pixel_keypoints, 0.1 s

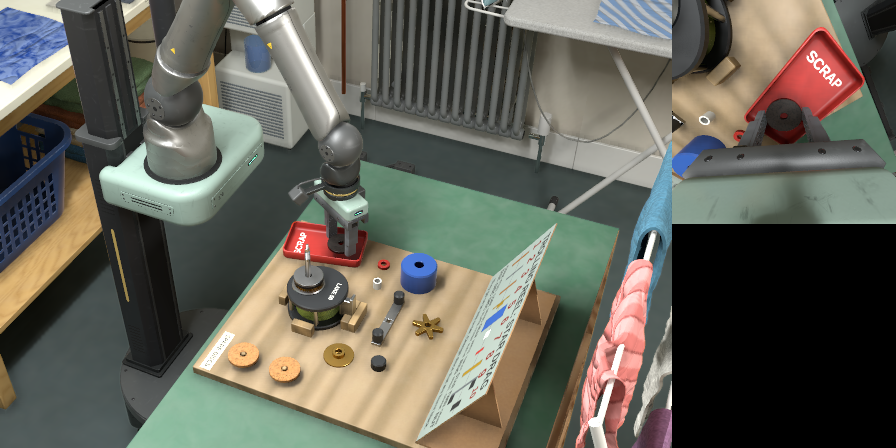R 9 31 1721, 1 76 65, -56 -54 63, 51. Camera 1190, -1 -76 -65

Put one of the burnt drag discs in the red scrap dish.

R504455504514542505495514503
